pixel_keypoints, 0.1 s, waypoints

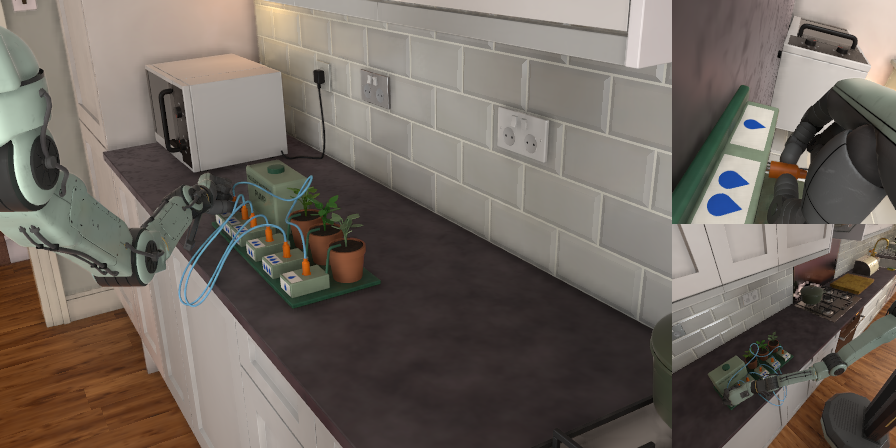R -240 -53 1873, 74 10 67, -57 -42 70, 0, tips 20 43 128, 25 69 129, 8 55 75, -14 52 67. Base. Camera 711, -6 -92 -38

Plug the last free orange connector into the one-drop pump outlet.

R362464505407478500402471503t506520489i503481490m500499500r500500500 B499500500
